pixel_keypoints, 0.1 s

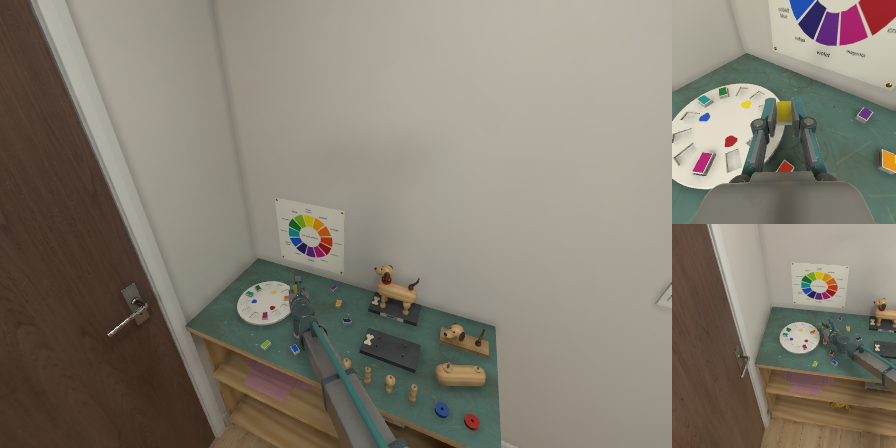R -156 250 1142, -24 -24 94, 97 -13 21, 19. Base. Camera 894, 0 -86 -51

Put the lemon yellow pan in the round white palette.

R449607518449587523456586517 B500500500
